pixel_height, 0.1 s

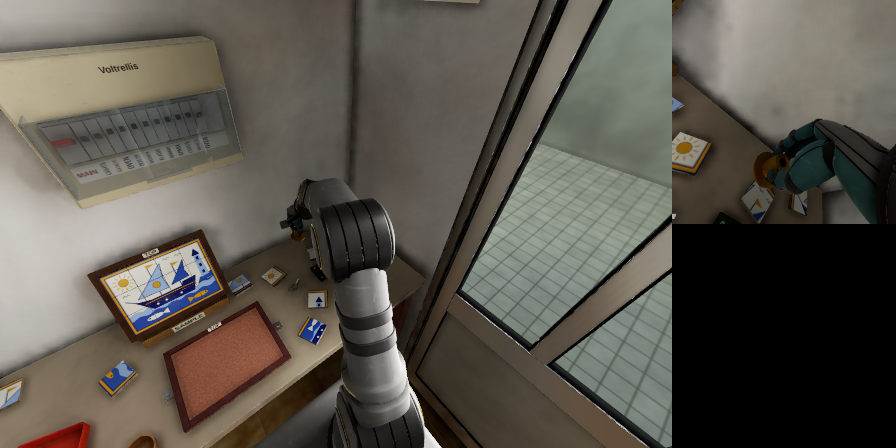R -114 552 591, 0 100 -1, -49 0 87, 16, tips 13 25 104, 20 53 105, 6 54 105. Base. Camera 699, 0 67 75, 100 0 0

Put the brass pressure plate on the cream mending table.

R294243085500500500485t501514496i499493498m500494498 B500500500
